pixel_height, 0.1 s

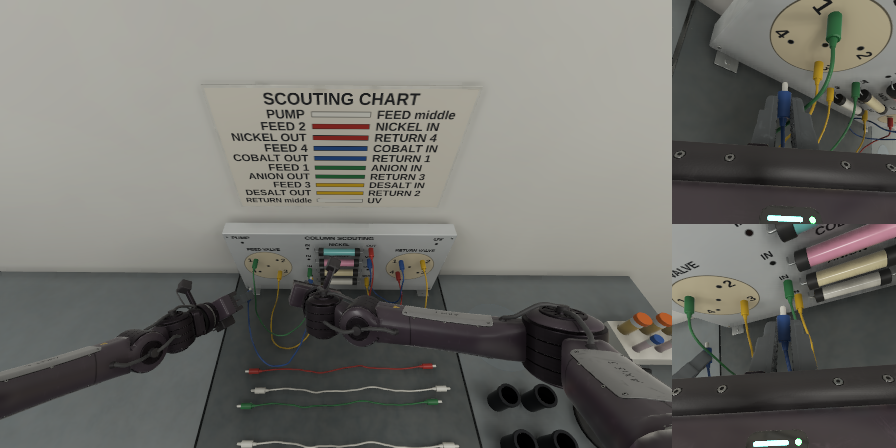R -64 660 379, -20 70 69, 94 33 -5, 12. L -242 725 382, 43 58 69, 77 -64 6, 12. Base. Head 0 48. Camera 852, 0 75 67, 100 0 0

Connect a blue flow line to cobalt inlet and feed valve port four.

R307278182499494501488 L251290115503507496488 B500500500 E501500
